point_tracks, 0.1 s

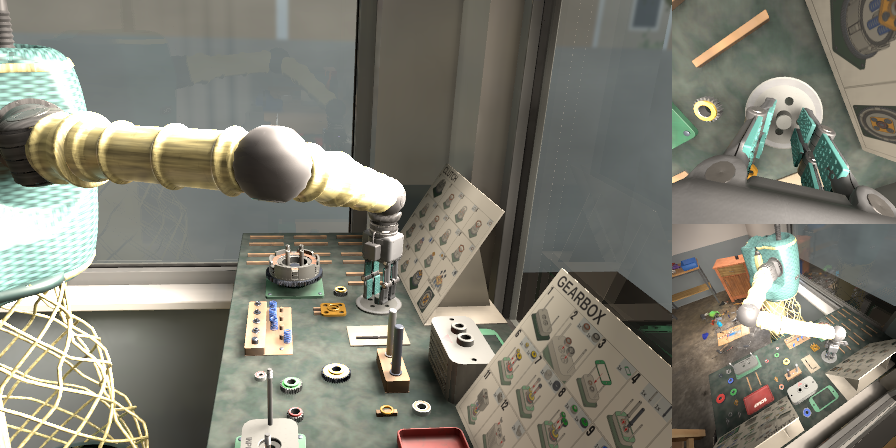R 101 157 1381, -4 94 33, 77 24 -60, 32. Base. Camera 640, 3 -94 -33
0: (381.6, 242.2, 1.341)
1: (369.5, 286.8, 1.396)
2: (387.5, 293.6, 1.365)
base: (0.000, 0.000, 0.000)

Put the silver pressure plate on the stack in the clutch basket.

0: (381.9, 241.9, 1.341)
1: (373.6, 288.2, 1.389)
2: (384.0, 292.0, 1.371)
